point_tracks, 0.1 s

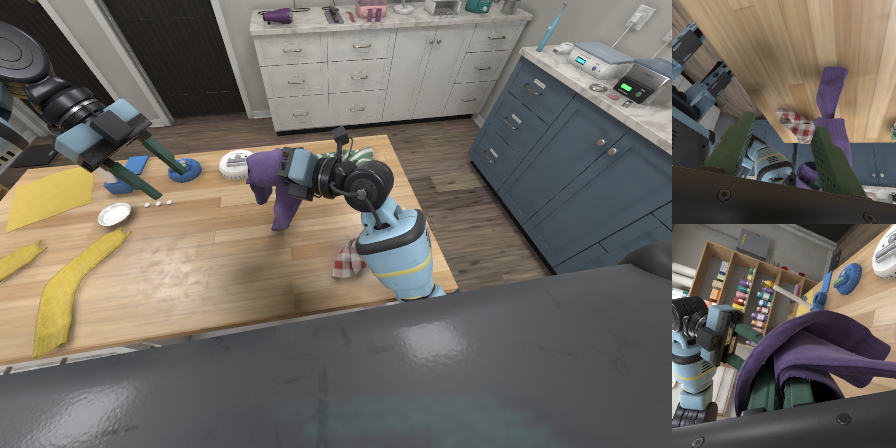R -139 -110 440, -93 -23 29, 28 9 96, 4. L -303 -78 422, 54 62 57, 33 -78 54, 54. Base. Head -10 55. Camera 1380, 0 -58 -82
0: (318.5, 175.1, 0.405)
1: (256.2, 161.7, 0.428)
2: (263.8, 166.0, 0.452)
10: (89.3, 121.1, 0.354)
11: (179.4, 165.9, 0.442)
12: (149.9, 193.9, 0.402)
base: (0.000, 0.000, 0.000)
head: (-0.172, 0.958)

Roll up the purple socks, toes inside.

0: (318.0, 166.6, 0.392)
1: (254.6, 156.4, 0.420)
2: (262.2, 162.8, 0.442)
10: (89.3, 121.2, 0.354)
11: (178.7, 166.6, 0.441)
12: (150.8, 193.1, 0.403)
